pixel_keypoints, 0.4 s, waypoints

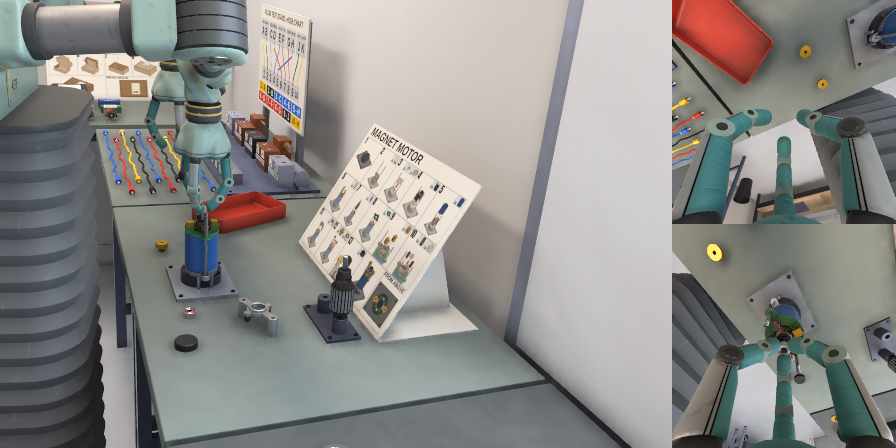R -236 -37 1225, -8 93 36, 78 29 -56, 12, tips 0 -14 146, 12 7 147, -12 7 146. L -330 -167 1421, -8 93 35, 41 35 -84, 34, tips 0 25 146, 21 -13 147, -22 -12 147. Base. Camera 1378, 8 -93 -36

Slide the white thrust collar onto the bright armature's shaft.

R367375502362471499370475504t500502499i497498498m504498498 L339290500342382502337374498t500500500i501500500m500500500 B500500500
